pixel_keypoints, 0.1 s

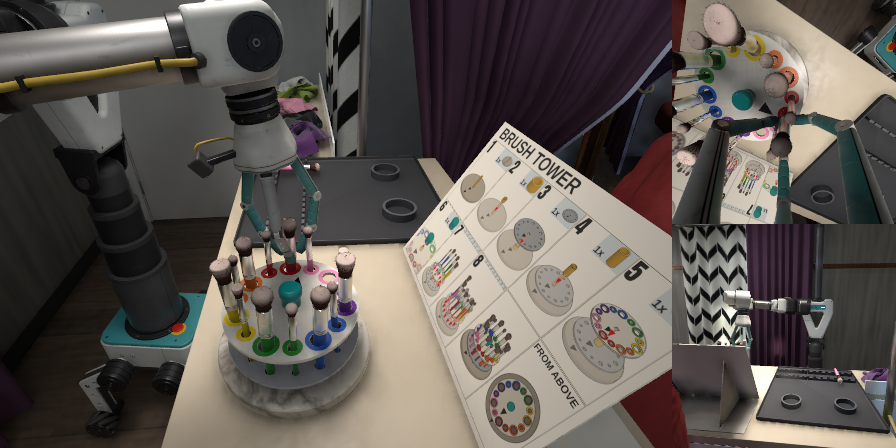R -68 40 548, 13 83 55, -7 -54 84, 18, tips 0 -15 199, 15 9 198, -12 6 199. Base. Camera 466, 0 -83 -56

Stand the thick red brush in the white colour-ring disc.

R434410477452540463454506495t500488501i511506501m489506500 B500500500
